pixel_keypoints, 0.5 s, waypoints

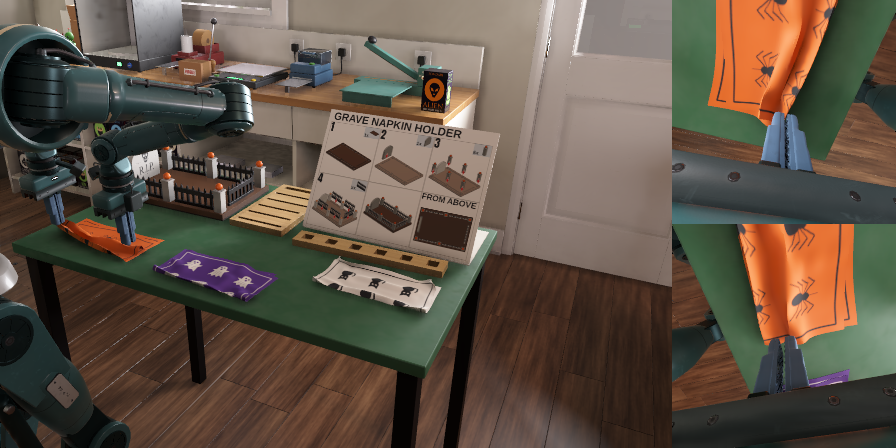R -454 30 1303, 0 89 46, 43 -42 80, 5. L -648 -13 1387, -1 88 47, -43 43 -80, 2. Base. Camera 634, 2 -91 -42

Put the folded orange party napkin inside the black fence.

R274446495274530485292513504 L209416496216492494226484498 B500500500
